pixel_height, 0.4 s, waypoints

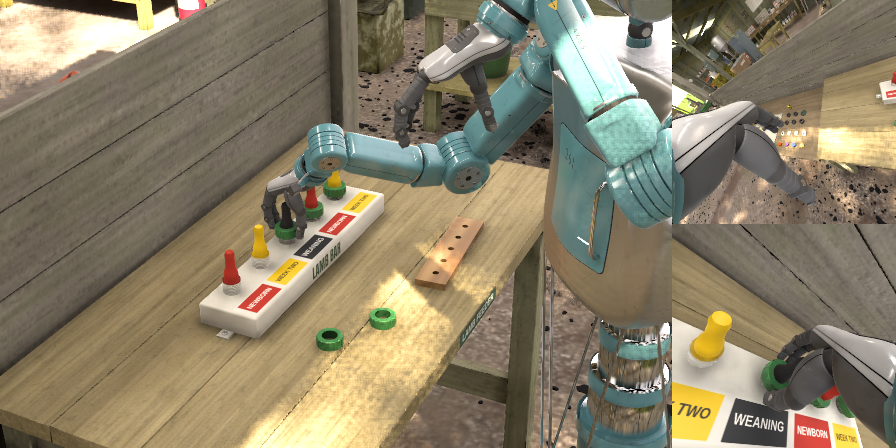R -120 1011 1818, 0 100 0, -70 0 71, 52, tips 14 13 124, 24 79 125, 6 80 125. L 126 557 1248, 0 100 0, 97 0 24, 96, tips 15 12 123, 21 -106 124, 4 -106 125. Base. Camera 1087, -1 48 87, 100 2 0

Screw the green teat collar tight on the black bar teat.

R286226076500396500501t501500500i500501500m500501500 L446127530
